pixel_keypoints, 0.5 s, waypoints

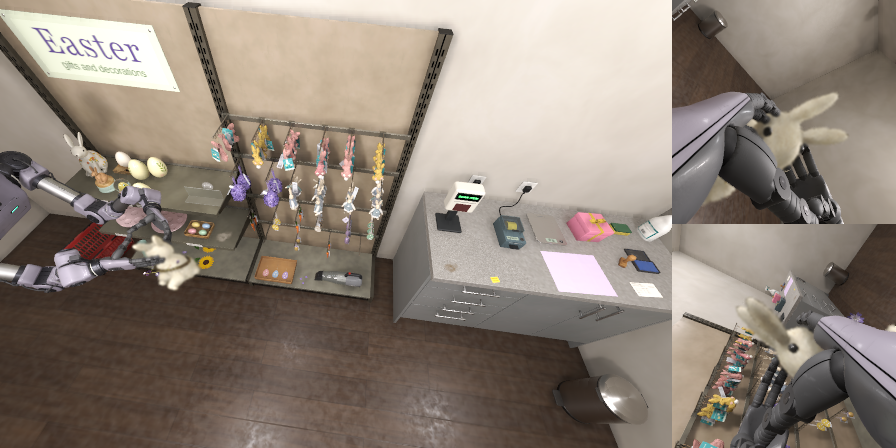R -757 71 1014, 38 -78 49, 89 45 2, 96, tips 14 -4 125, 30 143 97, 5 154 102, -20 146 96, -44 122 85. L -753 46 1038, -15 73 -67, -95 -30 -12, 96, tips 15 12 123, 28 -120 114, 5 -127 121, -15 -98 120, -42 -114 94. Base. Camera 1194, 5 -60 -80

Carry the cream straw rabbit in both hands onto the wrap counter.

R282565502292515500319534501t500499500i501500501m496500500r506496505l499500500 L328485500296509500326523499t500500500i500501501m500504502r501509504l500500499 B519500500
